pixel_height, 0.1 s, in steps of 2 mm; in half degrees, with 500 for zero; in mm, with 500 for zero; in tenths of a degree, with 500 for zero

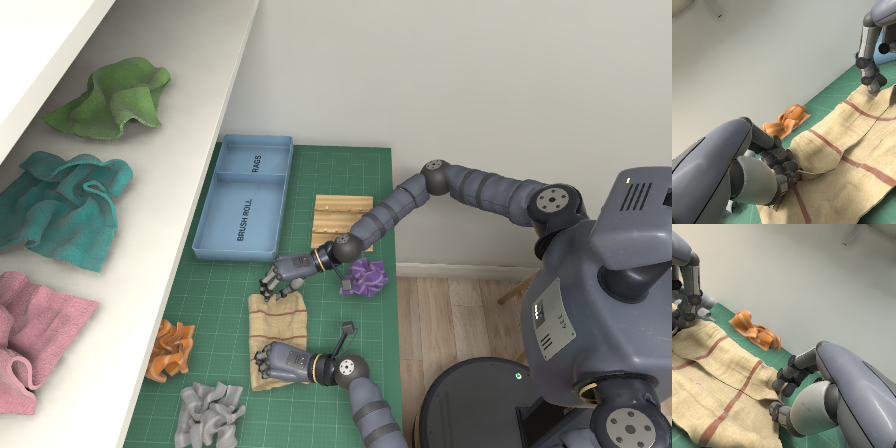R -157 1038 611, -56 79 -24, -78 -60 -18, 13, tips 15 34 124, 24 61 126, 6 62 125, -10 40 66, -22 39 59. L -154 1039 437, -56 82 14, 79 58 -20, 0, tips 16 -42 124, 24 -54 125, 6 -53 125, -10 -41 60, -21 -40 54. Base. Camera 1840, 0 78 63, 100 0 0

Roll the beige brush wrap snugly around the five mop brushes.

R274293402500500500510t499491502i500500500m500500500r500500500l501500499 L267361401500500500501t500498499i499501500m500502499r500500500l500500500 B500500500
